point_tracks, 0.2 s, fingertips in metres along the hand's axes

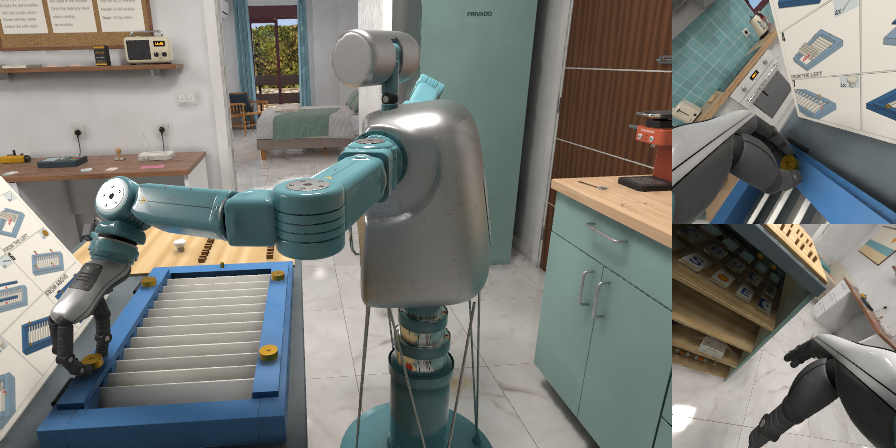R 81 7 1627, 10 95 31, -96 0 30, 96, tips 15 -12 123, 21 106 124, 4 106 125. L -347 187 674, 2 94 33, 32 -32 89, 22, tips 15 -28 125, 21 -64 126, 4 -65 125. Base. Camera 1340, -2 -94 -33
0: (355.7, 191.1, 1.590)
1: (375.3, 225.1, 1.610)
2: (342.4, 225.2, 1.644)
3 thumb: (0.015, -0.012, 0.123)
4 index: (0.021, 0.106, 0.124)
5 middle: (0.004, 0.106, 0.125)
10: (72.2, 278.9, 0.634)
11: (100.3, 347.6, 0.692)
12: (77.4, 364.3, 0.655)
13 thumb: (0.015, -0.028, 0.125)
14 index: (0.021, -0.064, 0.126)
15 middle: (0.004, -0.065, 0.125)
base: (0.000, 0.000, 0.000)

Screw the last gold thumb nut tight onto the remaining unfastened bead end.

0: (355.8, 191.1, 1.590)
1: (375.4, 225.1, 1.609)
2: (342.4, 225.2, 1.644)
10: (72.1, 279.0, 0.633)
11: (100.9, 348.4, 0.690)
12: (78.0, 364.1, 0.655)
13 thumb: (0.015, -0.029, 0.124)
14 index: (0.021, -0.063, 0.125)
15 middle: (0.004, -0.062, 0.125)
